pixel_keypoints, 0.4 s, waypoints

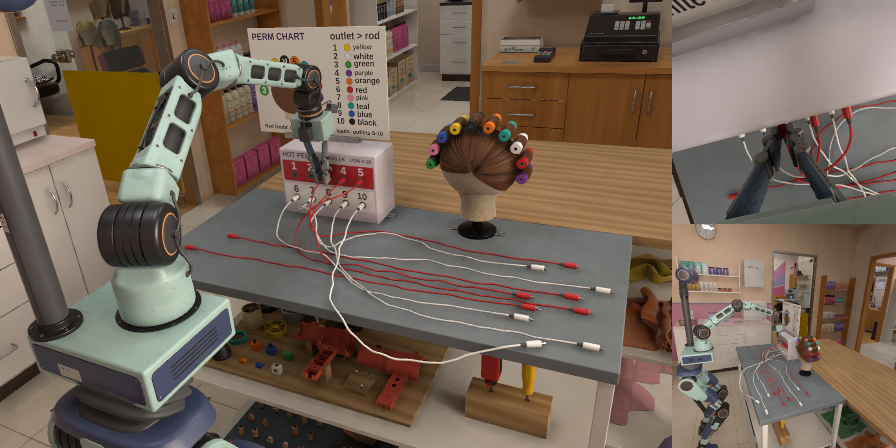R -38 -131 1583, 15 82 55, 89 13 -44, 12. Base. Camera 702, -8 -90 -43

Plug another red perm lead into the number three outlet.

R480366505484423505490425508 B500500500
